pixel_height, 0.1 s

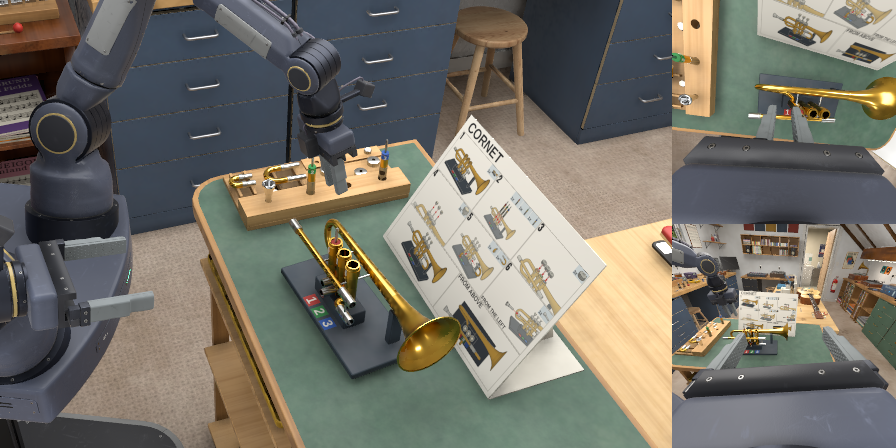R -197 732 735, 90 15 42, 44 -13 -89, 110. L 63 899 1145, 23 97 -3, 49 -14 -86, 22. Base. Camera 1130, 5 65 75, 100 -7 0

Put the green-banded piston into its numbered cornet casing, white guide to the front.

R128271399500500500500 L333167235509533490500 B500500500
